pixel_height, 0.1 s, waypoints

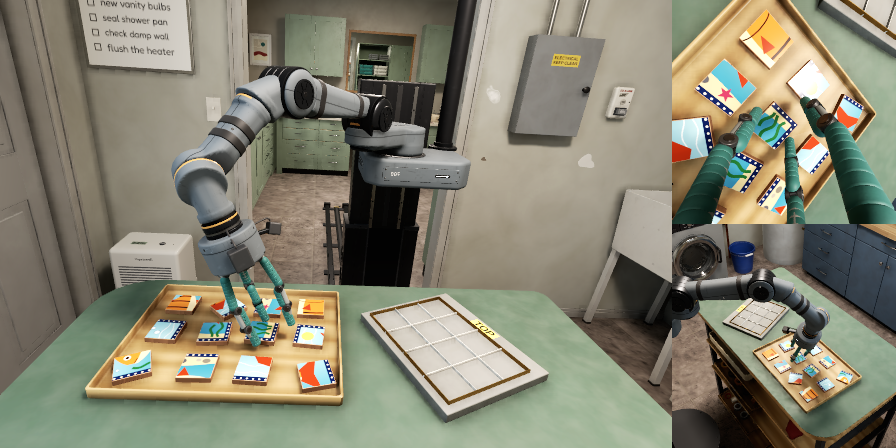R -100 439 571, 38 93 -2, 93 -38 -4, 66. Base. Camera 475, 2 37 93, 100 -6 0

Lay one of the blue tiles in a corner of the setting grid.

R269312060499500500498 B500500500
